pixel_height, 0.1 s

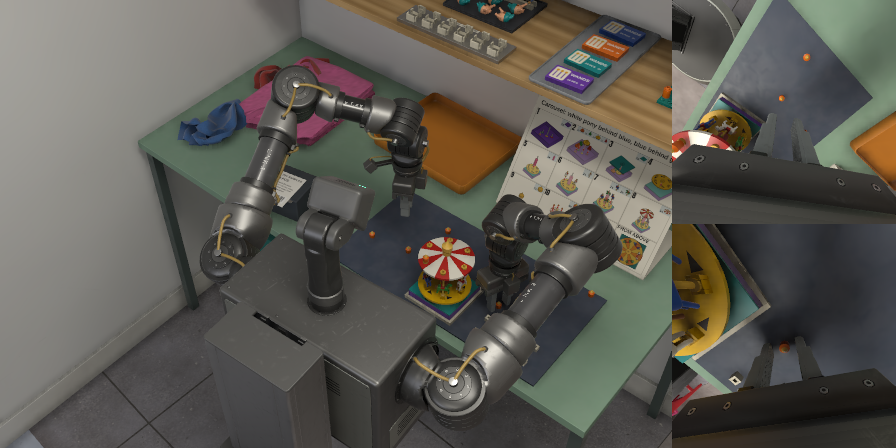R 304 1542 1246, 0 100 0, 89 0 45, 31. L 100 1408 1436, 0 100 0, 26 0 97, 22. Base. Camera 1566, -3 71 70, 100 5 0

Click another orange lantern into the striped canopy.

R498302022500500500500 L406206158 B500500500
